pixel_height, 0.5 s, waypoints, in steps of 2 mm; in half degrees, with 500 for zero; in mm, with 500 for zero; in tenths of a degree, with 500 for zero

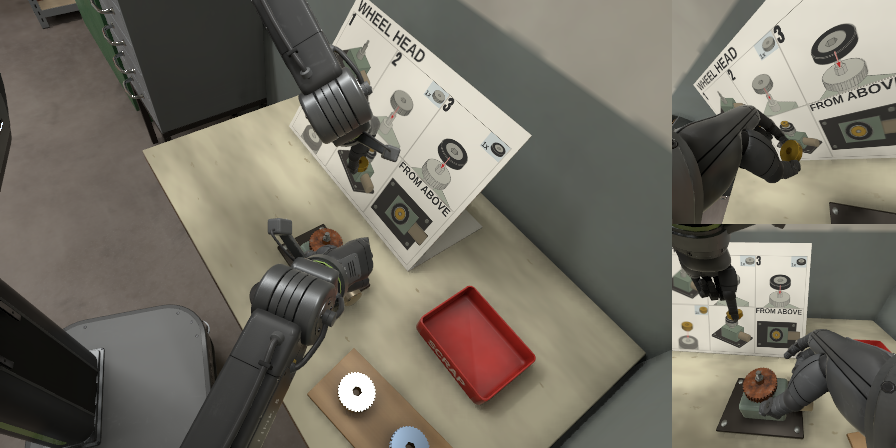R 46 536 325, -21 77 60, 95 0 32, 45, tips 12 0 105, 13 79 105, 5 37 62, -8 34 55, -18 33 50. L 83 504 476, 0 100 0, -42 0 -91, 15, tips 13 -20 104, 13 -57 105, 6 -37 53, -8 -36 47, -18 -35 43. Base. Camera 1458, 7 82 57, 100 -9 0

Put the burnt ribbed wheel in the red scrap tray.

R334246460499500500498t500502500i500497500m500500500r500500500l500500500 L358159477500500500486t501484495i502516495r500501500l500500500 B500500500
